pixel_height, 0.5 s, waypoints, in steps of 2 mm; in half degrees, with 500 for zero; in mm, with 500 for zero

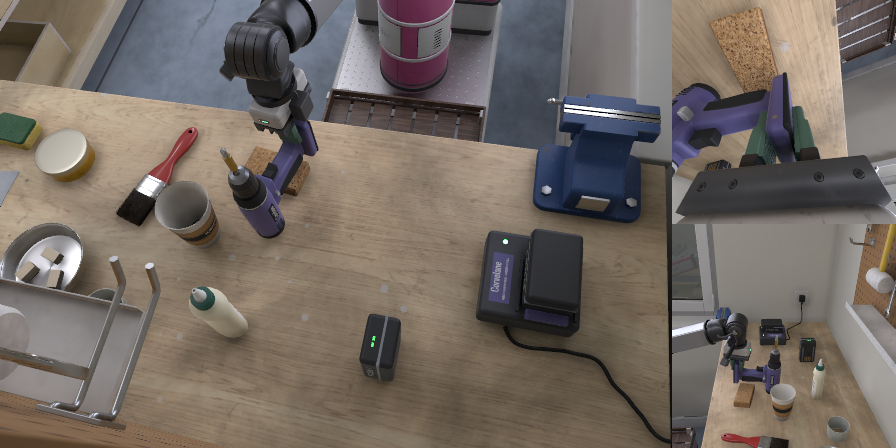R -147 730 528, 10 100 1, 41 -5 91, 21. Camera 1734, -9 90 43, 99 10 0

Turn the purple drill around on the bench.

R280129501497498502479
